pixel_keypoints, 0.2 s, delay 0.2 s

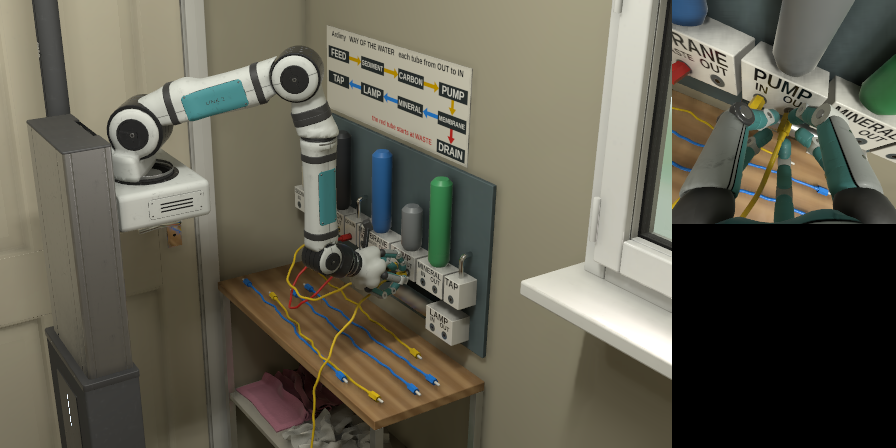R 141 121 2220, 69 20 70, 32 78 -53, 29, tips 0 -23 146, 21 -7 146, 13 18 147, -13 18 146, -22 -7 146. Base. Camera 1956, -1 -93 -38

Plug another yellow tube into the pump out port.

R525563500555565499561585501t500504500i496502500m496495500r502497500l505502500
